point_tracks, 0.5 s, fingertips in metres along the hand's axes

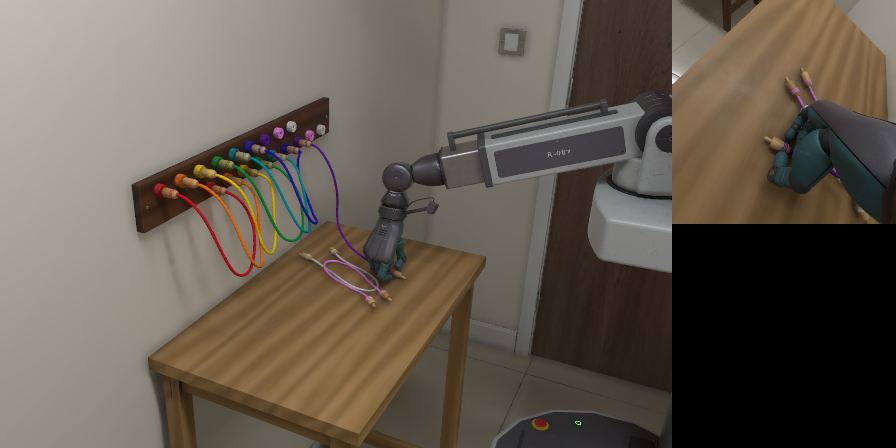R 133 118 1622, 21 75 63, -56 62 -55, 7, tips 18 29 103, 18 66 105, 6 36 86, -9 31 78, -18 32 70. Base. Camera 784, 1 -91 -42
0: (383.9, 235.6, 1.546)
1: (395.5, 270.0, 1.629)
2: (389.6, 277.7, 1.614)
3 thumb: (0.018, 0.029, 0.103)
4 index: (0.018, 0.066, 0.105)
5 middle: (0.006, 0.036, 0.086)
6 ring: (-0.009, 0.031, 0.078)
7 little: (-0.018, 0.032, 0.070)
base: (0.000, 0.000, 0.000)

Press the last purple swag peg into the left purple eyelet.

0: (384.1, 239.5, 1.549)
1: (394.7, 274.8, 1.630)
2: (390.2, 280.5, 1.619)
3 thumb: (0.018, 0.032, 0.104)
4 index: (0.019, 0.060, 0.104)
5 middle: (0.006, 0.037, 0.087)
